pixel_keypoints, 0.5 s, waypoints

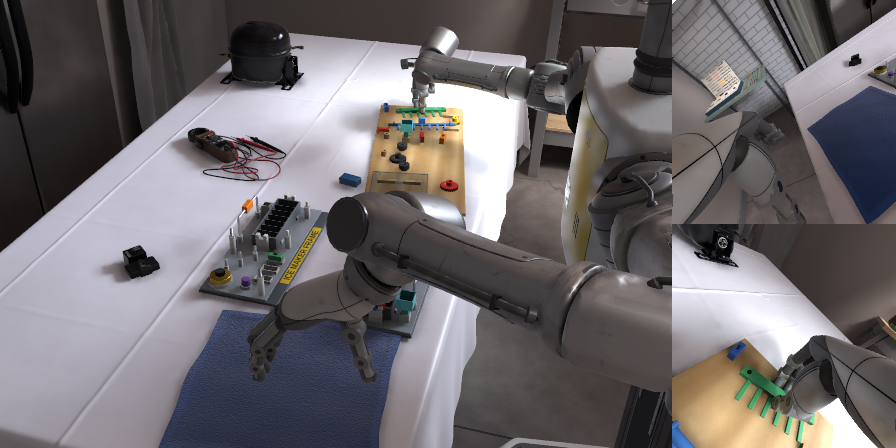R 230 -321 2064, 1 84 54, -9 -54 84, 12, tips 16 34 135, 26 63 136, 7 62 135, -11 44 65. L -22 162 890, 1 84 54, 99 8 -13, 104, tips 9 10 133, 25 -112 135, 6 -113 135, -11 -113 131. Base. Camera 875, -1 -84 -54

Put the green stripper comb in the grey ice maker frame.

R585236486584302489582298484t502512497i499496499m499494497r500502496 L478582500532713500429697500 B500500500
